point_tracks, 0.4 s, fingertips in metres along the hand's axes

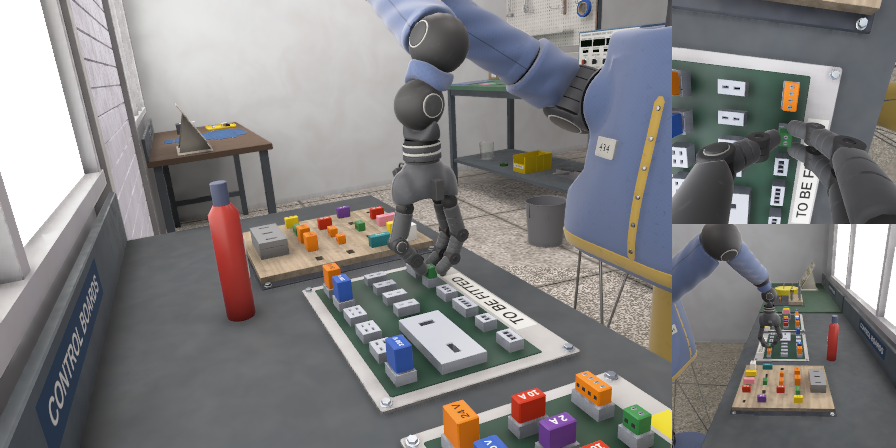R 156 66 878, 11 95 31, 93 -21 31, 7, tips 0 -15 175, 15 13 177, -15 16 177. Base. Camera 1330, -11 -95 -30
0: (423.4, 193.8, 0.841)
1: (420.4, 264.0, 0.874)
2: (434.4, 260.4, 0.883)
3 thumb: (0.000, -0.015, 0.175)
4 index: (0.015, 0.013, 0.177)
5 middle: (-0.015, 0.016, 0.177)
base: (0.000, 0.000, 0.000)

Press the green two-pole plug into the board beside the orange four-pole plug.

0: (423.6, 193.2, 0.841)
1: (419.6, 263.6, 0.874)
2: (435.1, 259.6, 0.883)
3 thumb: (0.000, -0.017, 0.175)
4 index: (0.015, 0.016, 0.178)
5 middle: (-0.015, 0.018, 0.177)
